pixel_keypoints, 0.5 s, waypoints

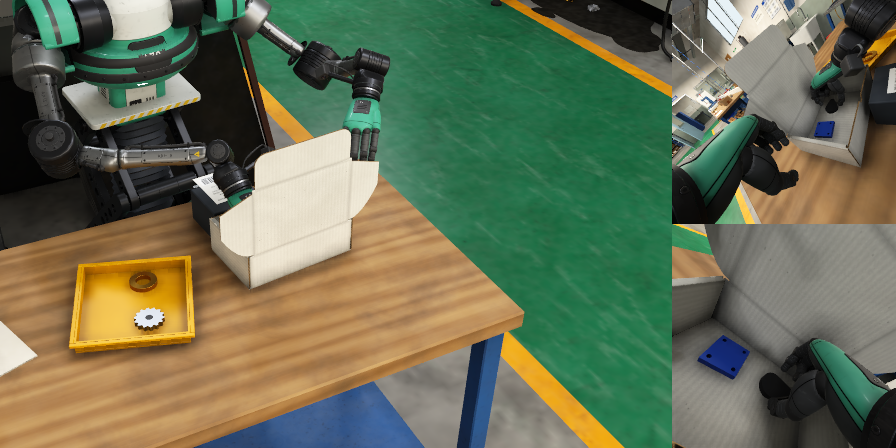R -134 60 1812, 11 90 43, 61 28 -74, 30, tips 15 14 124, 16 73 125, 6 44 72, -10 40 64, -21 39 58. L 31 -127 1886, -7 93 35, 15 -34 93, 39, tips 15 -20 125, 21 -74 125, 4 -74 125, -13 -75 121, -28 -77 109. Base. Camera 1973, 2 -82 -57

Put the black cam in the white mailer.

R429457490424524498441544496t500496500i499512501m500500502r500500503l500500502 L518325500515402502512414498t500499500i500500500m500500500l500501500 B500500500
